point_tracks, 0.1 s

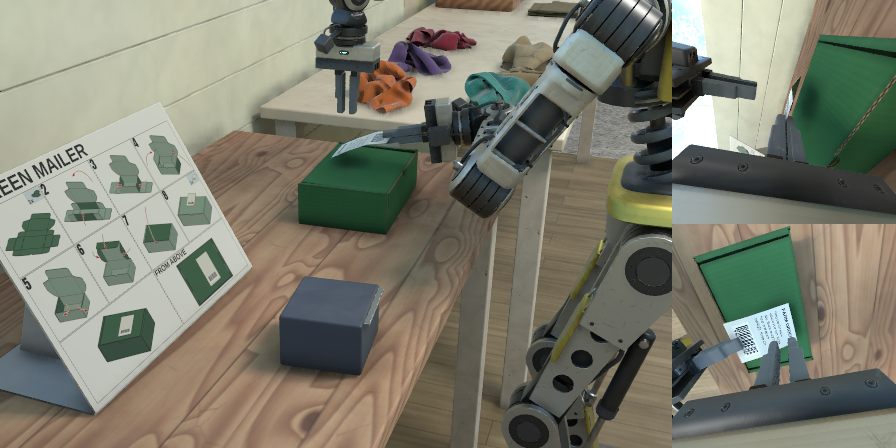R 21 -221 1564, -1 92 40, -95 -13 28, 12. L 101 -164 1560, -97 10 21, 17 91 37, 0. Base. Camera 612, 0 -92 -40
0: (347.2, 41.7, 1.516)
1: (354.2, 106.4, 1.559)
2: (337.9, 104.8, 1.568)
10: (452.6, 127.9, 1.535)
11: (389.3, 140.6, 1.564)
12: (387.8, 130.4, 1.556)
base: (0.000, 0.000, 0.000)

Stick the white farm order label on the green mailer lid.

0: (347.1, 41.8, 1.516)
1: (354.2, 106.5, 1.559)
2: (337.9, 104.9, 1.568)
10: (452.1, 134.1, 1.540)
11: (389.1, 146.5, 1.569)
12: (387.6, 136.4, 1.562)
